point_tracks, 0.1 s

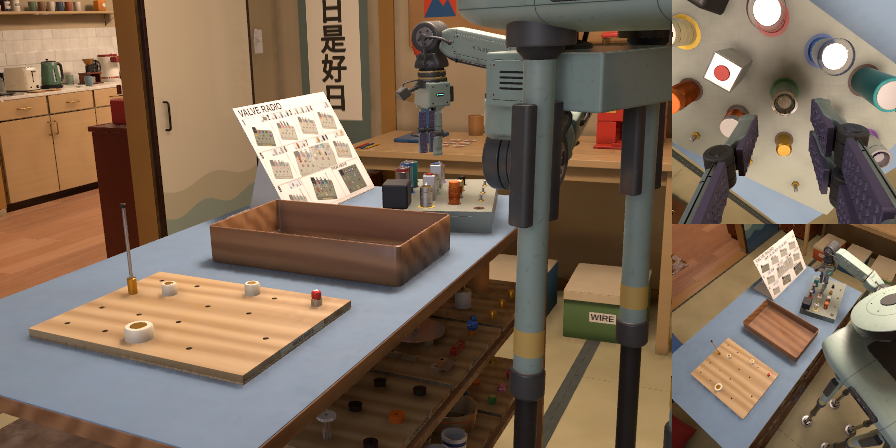R 223 -180 1758, 5 97 26, -30 -23 92, 40. Base. Camera 439, -4 -97 -25
0: (431.1, 92.5, 1.727)
1: (437.4, 146.8, 1.730)
2: (426.5, 143.3, 1.785)
base: (0.000, 0.000, 0.000)

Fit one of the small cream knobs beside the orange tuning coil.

0: (416.2, 94.3, 1.689)
1: (422.4, 149.9, 1.692)
2: (411.3, 146.2, 1.747)
